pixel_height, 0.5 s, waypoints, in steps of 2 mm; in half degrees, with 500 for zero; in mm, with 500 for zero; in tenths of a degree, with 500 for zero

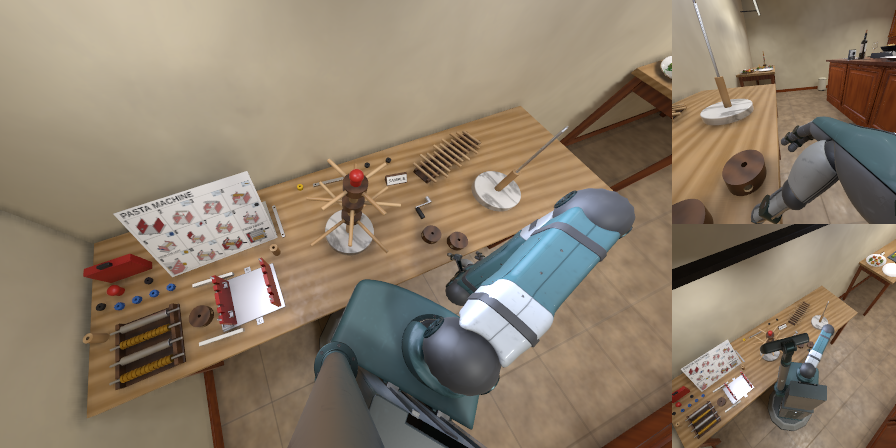R 483 838 263, 2 70 71, 100 0 -3, 88, tips 15 -5 125, 24 99 126, 6 98 125. Base. Camera 1737, 0 90 43, 100 0 0

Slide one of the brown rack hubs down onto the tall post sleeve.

R459243437499491501499t500500500i500500500m500500500
